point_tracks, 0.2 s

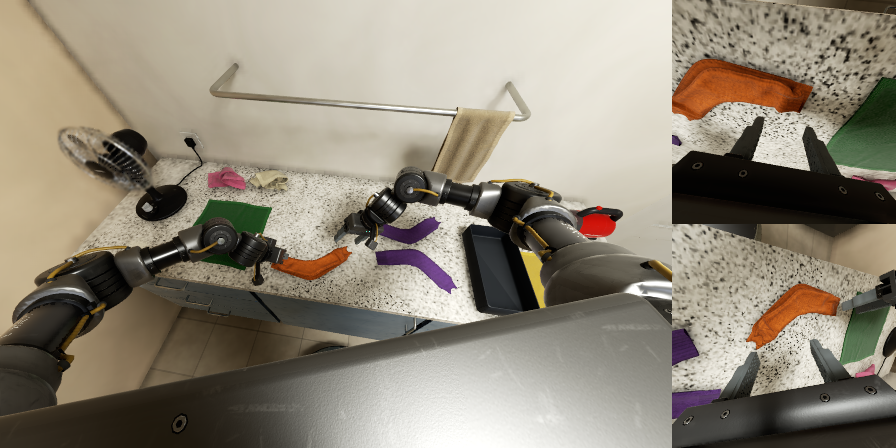R 39 51 746, -48 48 74, -87 -15 -47, 70. L -205 105 788, 12 19 97, -96 -24 16, 54. Base. Head -10 55. Camera 1039, 0 -57 -82
0: (367.7, 220.6, 0.657)
1: (357.8, 239.8, 0.767)
2: (334.9, 236.7, 0.725)
10: (261.6, 250.4, 0.671)
11: (267.0, 250.2, 0.794)
12: (286.3, 255.6, 0.782)
base: (0.000, 0.000, 0.000)
head: (-0.174, 0.962)

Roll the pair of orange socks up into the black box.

0: (371.0, 219.2, 0.658)
1: (358.8, 241.3, 0.760)
2: (336.4, 234.5, 0.720)
10: (262.7, 251.2, 0.678)
11: (267.6, 251.2, 0.800)
12: (286.8, 256.6, 0.789)
base: (0.000, 0.000, 0.001)
